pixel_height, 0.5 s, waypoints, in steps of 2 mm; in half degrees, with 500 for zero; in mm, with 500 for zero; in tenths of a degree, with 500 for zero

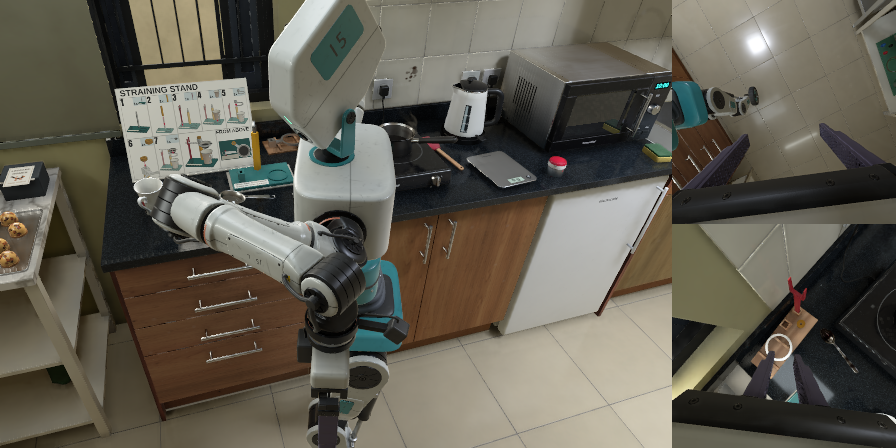R -112 734 1677, 1 97 25, 78 15 -61, 35. L 10 678 417, 0 100 0, -2 0 -100, 128. Base. Camera 1850, 2 62 79, 100 -3 0

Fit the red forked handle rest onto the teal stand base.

R306090562500582525500 L328404586 B500500500
